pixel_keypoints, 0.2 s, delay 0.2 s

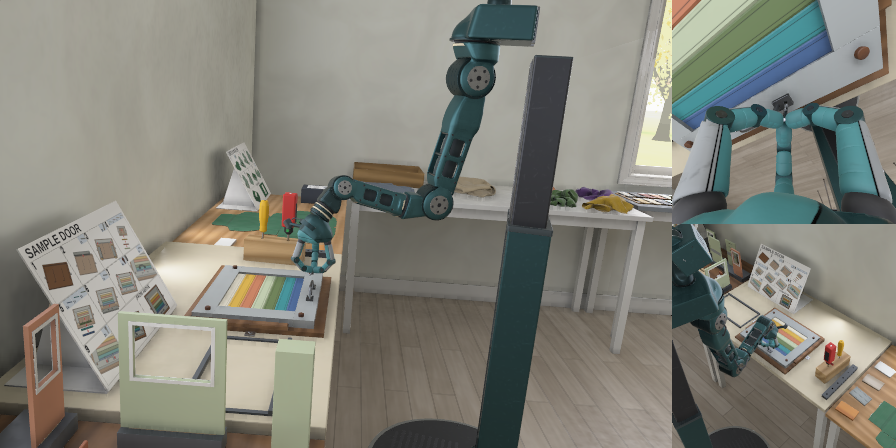R -61 131 1559, -6 97 25, 88 -6 47, 4, tips 0 -10 136, 10 6 135, -8 5 136. Base. Camera 1379, 7 -97 -24

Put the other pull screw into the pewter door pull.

R479507501474571502479570499t500501499i498497498m501499499 B500500499
